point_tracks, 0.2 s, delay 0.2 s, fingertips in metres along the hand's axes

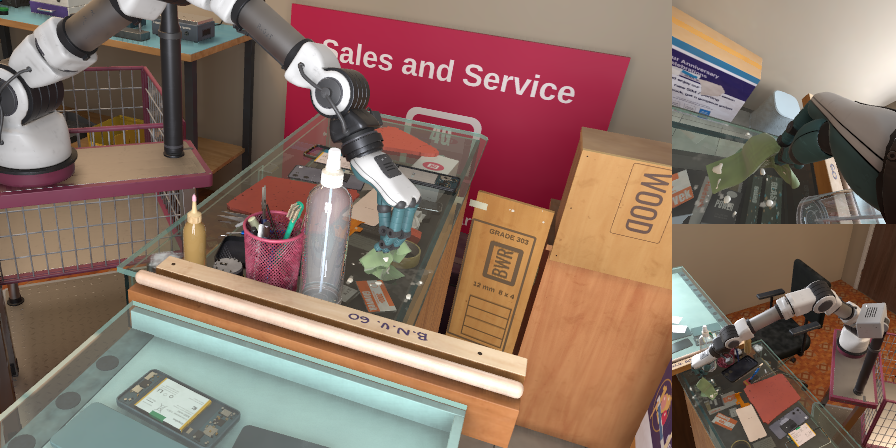R 83 26 949, -10 91 40, 76 33 -56, 0, tips 13 42 126, 22 51 126, 3 50 127, -13 47 121. Camera 1441, 10 -87 -48
0: (399.1, 166.1, 0.900)
1: (383.2, 237.3, 0.954)
2: (393.7, 241.8, 0.943)
3 thumb: (0.013, 0.042, 0.126)
4 index: (0.022, 0.051, 0.126)
5 middle: (0.003, 0.050, 0.127)
6 ring: (-0.013, 0.047, 0.121)

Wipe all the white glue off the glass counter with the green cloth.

0: (390.5, 194.9, 0.917)
1: (375.1, 263.3, 0.971)
2: (385.2, 268.0, 0.960)
3 thumb: (0.016, 0.055, 0.122)
4 index: (0.021, 0.042, 0.123)
5 middle: (0.004, 0.044, 0.124)
